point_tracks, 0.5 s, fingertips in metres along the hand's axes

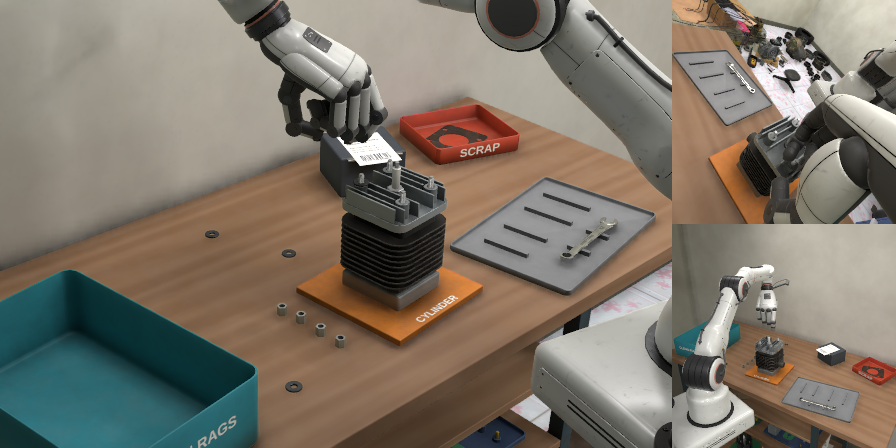R -6 -114 1591, 1 84 54, 97 12 -20, 12, tips 25 43 155, 25 91 156, 9 61 105, -14 57 94, -30 56 84. Base. Camera 904, 2 -87 -49
0: (330.2, 65.0, 1.526)
1: (320.1, 141.3, 1.594)
2: (342.0, 143.7, 1.587)
3 thumb: (0.025, 0.043, 0.155)
4 index: (0.025, 0.091, 0.156)
5 middle: (0.009, 0.061, 0.105)
6 ring: (-0.014, 0.057, 0.094)
7 little: (-0.030, 0.056, 0.084)
base: (0.000, 0.000, 0.000)

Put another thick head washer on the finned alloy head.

0: (303.1, 96.4, 1.599)
1: (292.0, 170.8, 1.659)
2: (313.6, 169.8, 1.663)
4 index: (0.025, 0.090, 0.156)
